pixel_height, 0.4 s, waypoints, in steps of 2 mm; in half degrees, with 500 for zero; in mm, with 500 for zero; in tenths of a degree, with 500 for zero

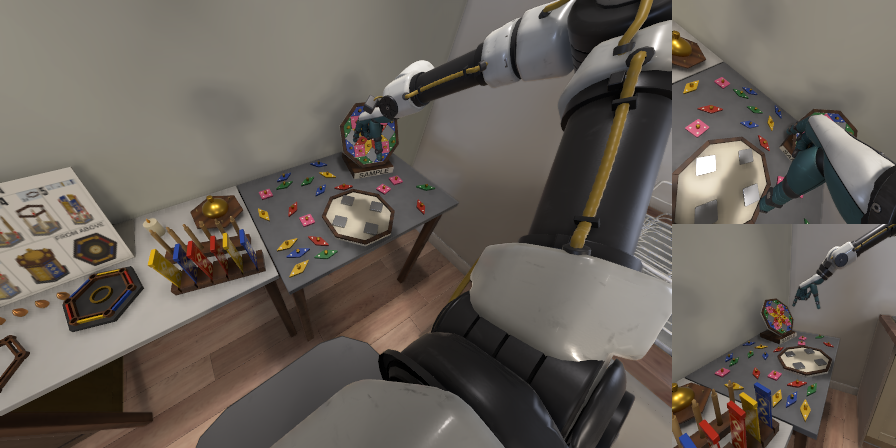R 101 365 612, 0 100 0, -55 0 84, 72, tips 15 -12 123, 15 105 124, 6 44 75, -10 40 67, -22 39 60. Base. Camera 1433, 2 76 64, 100 -2 0

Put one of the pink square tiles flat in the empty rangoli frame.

R381164516496486499499t500500500i500500500m500500500r500500499l500500499
